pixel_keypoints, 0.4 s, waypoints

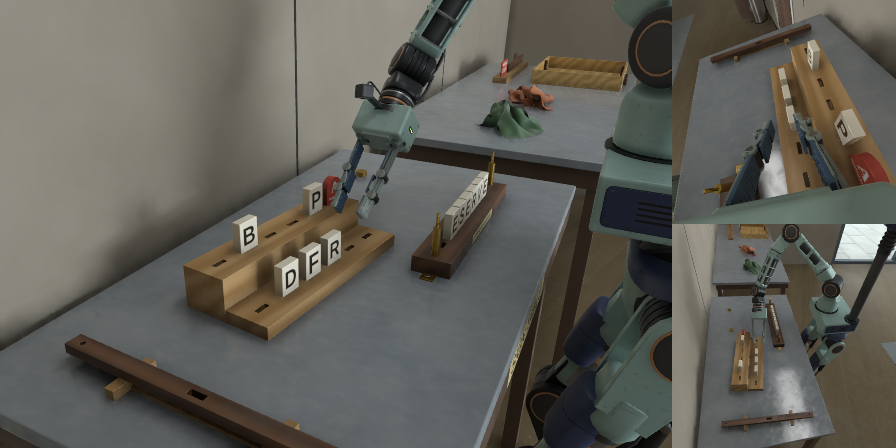R 28 -37 991, -39 88 -27, -85 -23 48, 36. Base. Camera 1292, 1 -91 -41

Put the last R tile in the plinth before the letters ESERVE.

R525394480511492479483480480
